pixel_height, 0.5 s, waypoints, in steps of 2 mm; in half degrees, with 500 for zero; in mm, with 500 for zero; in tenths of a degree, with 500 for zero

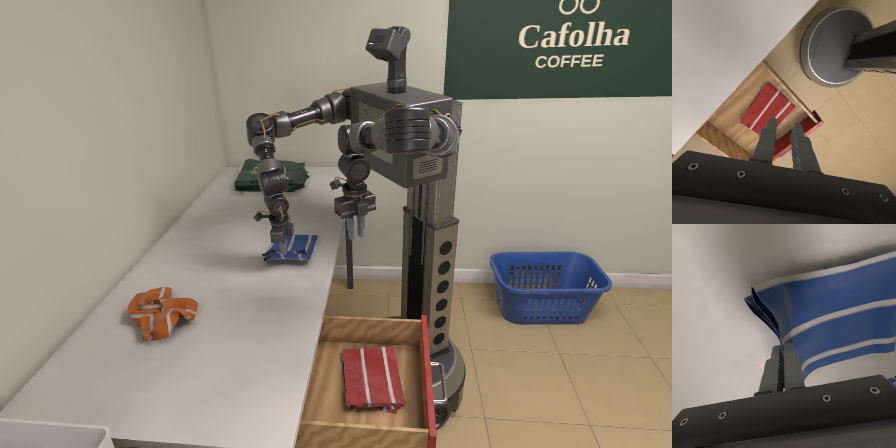R -227 858 1464, 2 99 14, 14 -14 98, 4. L 30 652 1190, 0 100 1, 89 -1 46, 20. Base. Camera 1723, -2 46 89, 100 4 0

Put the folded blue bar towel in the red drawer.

R288197517485513503496 L355233536 B500500500
